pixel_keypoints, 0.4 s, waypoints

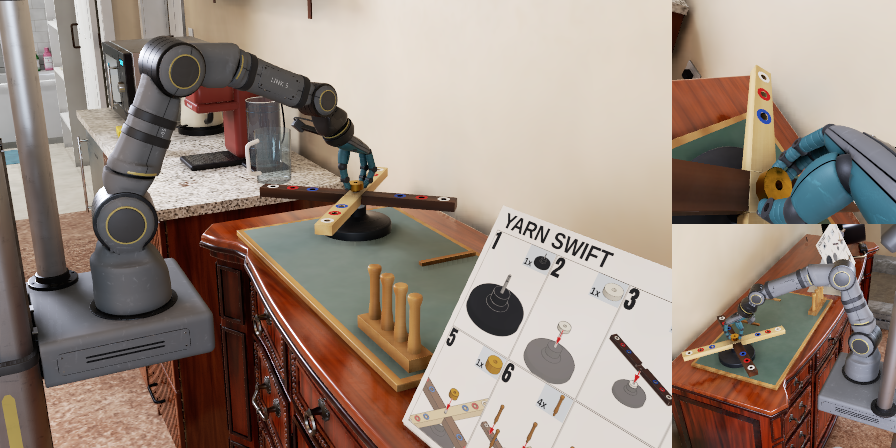R 40 -85 1607, 1 94 33, 79 -21 57, 25, tips 12 19 104, 19 57 105, 4 57 105. Base. Camera 565, -2 -94 -33

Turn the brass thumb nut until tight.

R517353500512436510526438489t502515496i499489497m500494498 B500500500
